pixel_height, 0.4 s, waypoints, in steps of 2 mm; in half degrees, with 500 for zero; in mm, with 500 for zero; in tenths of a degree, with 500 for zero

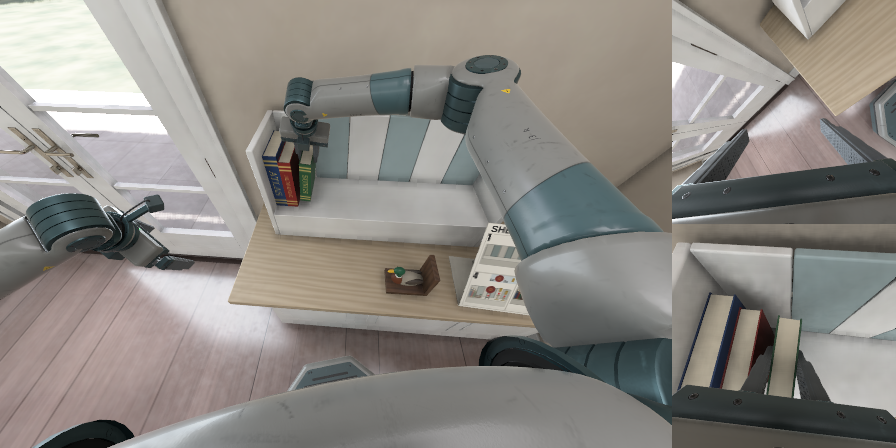R -91 456 632, -6 89 46, 99 11 -8, 38. L -431 493 303, -18 90 40, 76 39 -52, 128. Base. Camera 1524, 0 79 61, 100 0 0

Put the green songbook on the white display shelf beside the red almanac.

R305161523492499500490 L167246516 B500500500
